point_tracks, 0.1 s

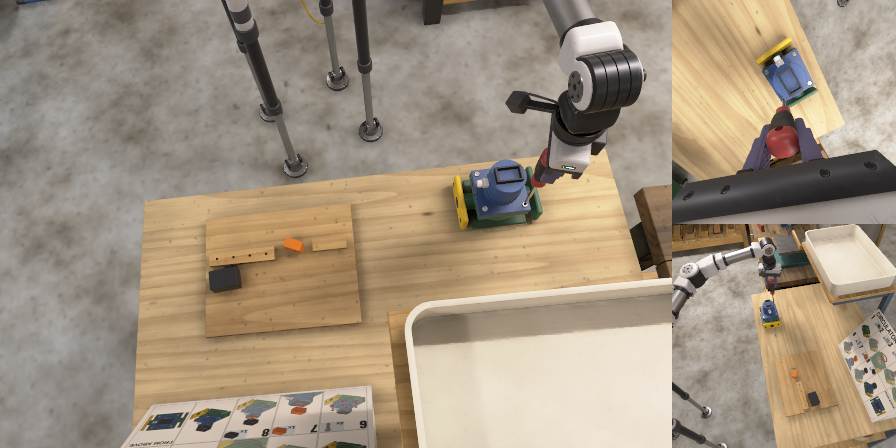R 343 -93 810, 11 34 93, 23 -92 31, 31. Base. Camera 995, -9 -33 -94
0: (574.4, 125.9, 0.698)
1: (547.6, 179.1, 0.802)
2: (550.7, 150.7, 0.818)
base: (0.000, 0.000, 0.000)

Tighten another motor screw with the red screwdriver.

0: (574.4, 127.7, 0.701)
1: (540.5, 174.6, 0.810)
2: (556.5, 157.0, 0.817)
